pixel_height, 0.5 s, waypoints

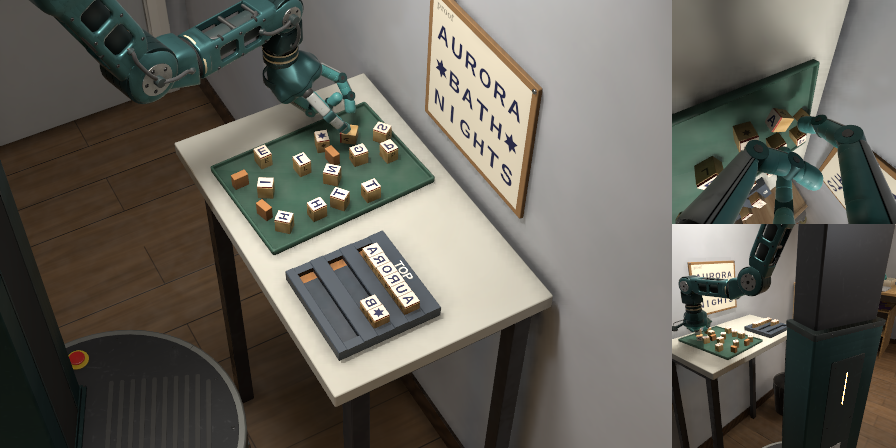R -25 1308 1411, 63 77 -12, 75 -64 -14, 40, tips 0 30 107, 24 14 153, -24 14 153. Base. Camera 1357, -2 74 67, 100 2 0

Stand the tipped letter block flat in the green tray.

R339131017501500500499i499500501m500500500 B500500500
